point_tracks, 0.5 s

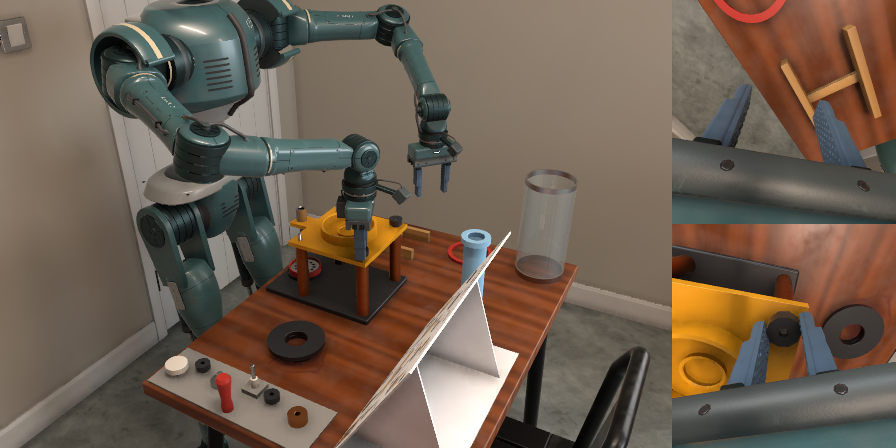R 51 51 1261, 4 88 47, -14 47 -87, 29. L 236 -87 1547, 4 88 48, -96 17 -23, 58. Base. Camera 818, -4 -88 -47
0: (359.1, 194.8, 1.204)
1: (361.5, 242.2, 1.282)
2: (359.1, 254.5, 1.240)
10: (431.7, 142.5, 1.490)
11: (415.4, 190.4, 1.538)
12: (444.5, 185.5, 1.556)
base: (0.000, 0.000, 0.000)

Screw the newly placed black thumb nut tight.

0: (359.6, 194.8, 1.204)
1: (371.3, 246.8, 1.265)
2: (350.3, 249.9, 1.257)
10: (431.7, 142.6, 1.489)
11: (415.4, 190.5, 1.538)
12: (444.5, 185.5, 1.556)
